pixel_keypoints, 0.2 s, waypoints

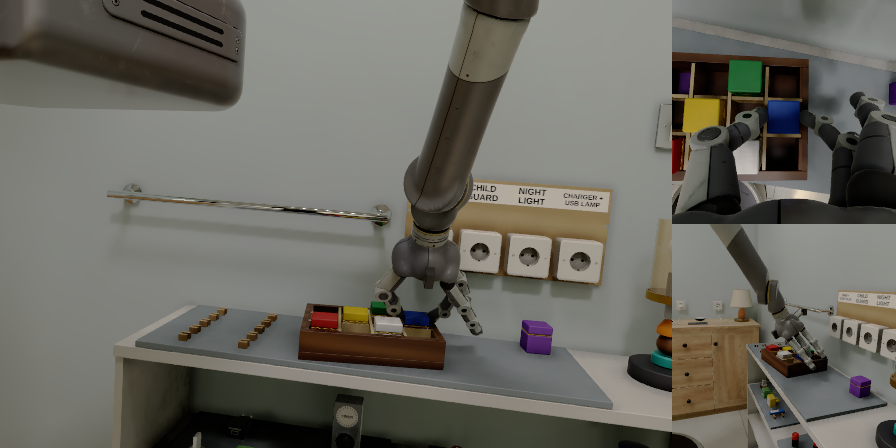R 146 160 962, -3 79 61, 100 5 -2, 41, tips 0 -34 175, 30 94 176, 0 31 178, -30 104 173. Camera 323, 7 -99 -9

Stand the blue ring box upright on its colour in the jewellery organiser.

R586556501559629501598632500t500495500i500502499m500505500r500501499
